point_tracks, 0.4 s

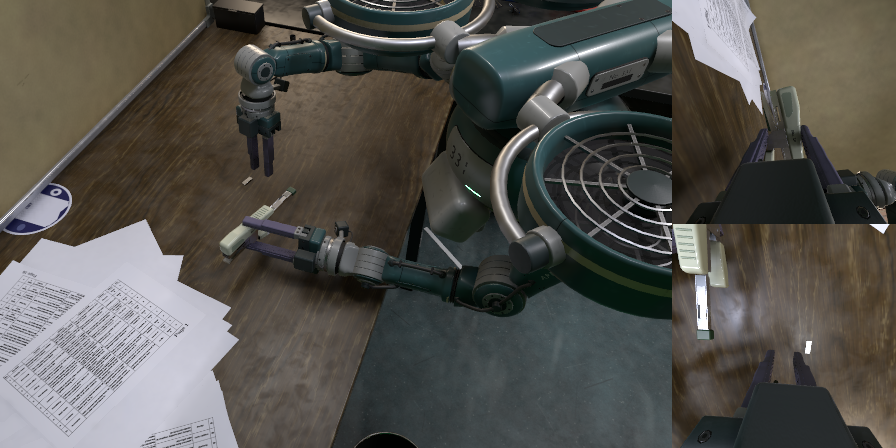R -154 -119 1130, -4 72 69, -82 -42 39, 27. L -156 18 997, -96 -24 17, 7 -73 -67, 46. Camera 834, 0 -66 -75
0: (257.5, 116.2, 1.047)
1: (269.4, 170.0, 1.121)
2: (252.2, 161.4, 1.139)
10: (311.8, 249.1, 0.977)
11: (249.0, 219.4, 0.974)
12: (250.2, 245.4, 1.019)

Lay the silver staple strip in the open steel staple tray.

0: (236.4, 126.0, 1.080)
1: (252.5, 174.7, 1.161)
2: (236.1, 166.2, 1.179)
10: (311.5, 249.2, 0.976)
11: (248.9, 221.2, 0.977)
12: (249.9, 243.5, 1.015)
